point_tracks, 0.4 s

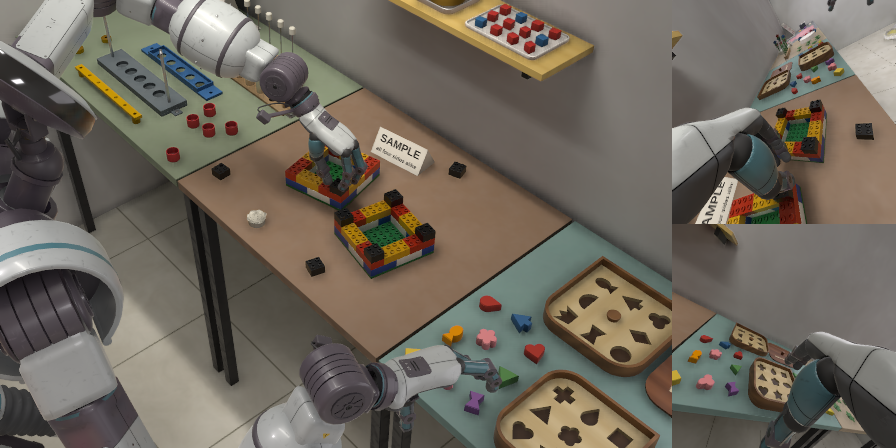R 171 274 1310, 36 59 73, 86 -50 -2, 119, tips 21 -14 152, 30 130 154, 6 130 154. L 1 -97 1833, 6 75 66, -90 -24 37, 20, tips 22 -38 154, 30 -76 155, 6 -80 155. Base. Camera 1281, -1 -73 -68
0: (423.3, 362.7, 1.223)
1: (406.3, 420.7, 1.311)
2: (483.4, 376.1, 1.309)
3: (0.021, -0.014, 0.152)
4: (0.030, 0.130, 0.154)
5: (0.006, 0.130, 0.154)
10: (331.7, 133.3, 1.754)
11: (327.2, 176.4, 1.840)
12: (343.6, 180.5, 1.826)
13: (0.022, -0.038, 0.154)
14: (0.030, -0.076, 0.155)
15: (0.006, -0.080, 0.155)
base: (0.000, 0.000, 0.000)

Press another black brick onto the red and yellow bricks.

0: (423.2, 362.8, 1.223)
1: (406.2, 420.8, 1.312)
2: (483.3, 376.2, 1.309)
5: (0.006, 0.130, 0.155)
10: (324.9, 150.9, 1.717)
11: (315.3, 194.6, 1.803)
12: (343.2, 196.7, 1.791)
13: (0.022, -0.027, 0.153)
14: (0.030, -0.089, 0.155)
15: (0.006, -0.088, 0.155)
base: (0.000, 0.000, -0.001)
